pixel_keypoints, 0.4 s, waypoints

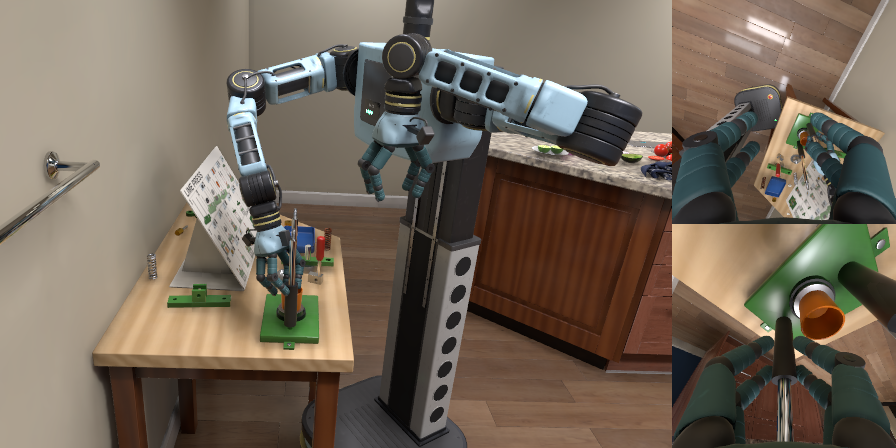R -111 136 1146, 25 96 15, 62 -28 74, 19, tips 19 -18 131, 19 17 131, -19 18 131, -19 -18 131. L 101 -62 912, -6 92 39, -93 10 -36, 54, tips 18 35 131, 19 -35 131, -19 -36 131, -19 35 131. Base. Camera 1455, 6 -92 -39

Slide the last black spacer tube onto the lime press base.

R434519504438604497458589510t500489500i500511500m500488491r500511491 Li500500500m500501500r500500500 B500500500
